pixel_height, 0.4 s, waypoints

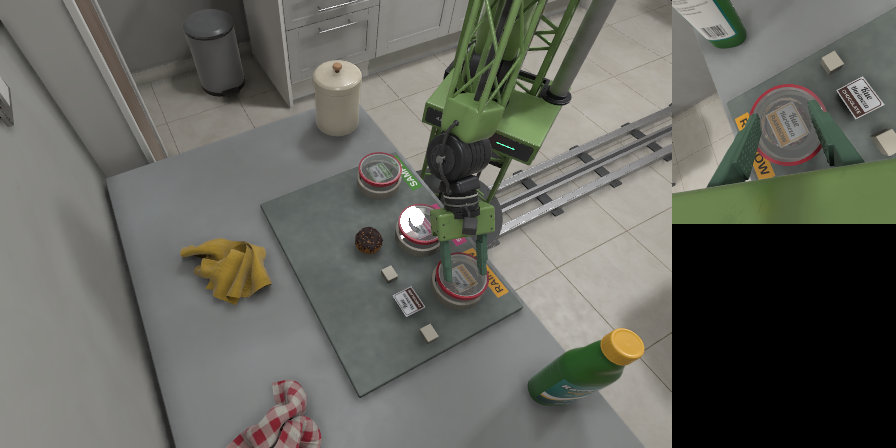R 254 754 405, 13 78 -62, -98 0 -20, 60. Camera 834, 0 82 57, 100 0 0

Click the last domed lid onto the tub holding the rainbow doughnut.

R465272085501500500495
